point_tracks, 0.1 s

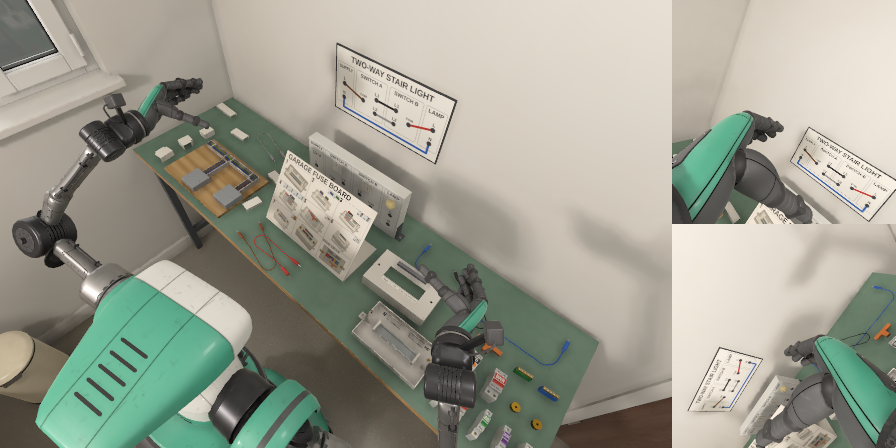R 212 89 672, -26 -72 64, 89 7 44, 96, tips 15 -12 123, 21 106 124, 4 106 125, -13 107 122, -28 104 102. L -312 -278 817, 86 -7 50, 25 92 -31, 96, tips 15 12 123, 21 -106 124, 4 -106 125, -13 -107 122, -28 -104 102. Base. Camera 1146, 2 -59 -80
0: (479.8, 327.3, 0.596)
1: (422.8, 269.3, 0.646)
2: (468.9, 270.0, 0.698)
3: (0.015, -0.012, 0.123)
4: (0.021, 0.106, 0.124)
5: (0.004, 0.106, 0.125)
6: (-0.013, 0.107, 0.122)
7: (-0.028, 0.104, 0.102)
10: (140.4, 96.7, 0.757)
11: (203.1, 123.3, 0.800)
12: (196.2, 82.4, 0.835)
13: (0.015, 0.012, 0.123)
14: (0.021, -0.106, 0.124)
15: (0.004, -0.106, 0.125)
16: (-0.013, -0.107, 0.122)
17: (-0.028, -0.104, 0.102)
base: (0.000, 0.000, 0.000)

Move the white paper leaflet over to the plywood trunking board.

0: (480.0, 326.6, 0.596)
1: (423.1, 268.8, 0.647)
2: (469.1, 269.5, 0.699)
10: (140.8, 96.5, 0.758)
11: (203.4, 123.0, 0.800)
12: (196.6, 82.1, 0.836)
base: (0.038, 0.029, -0.034)
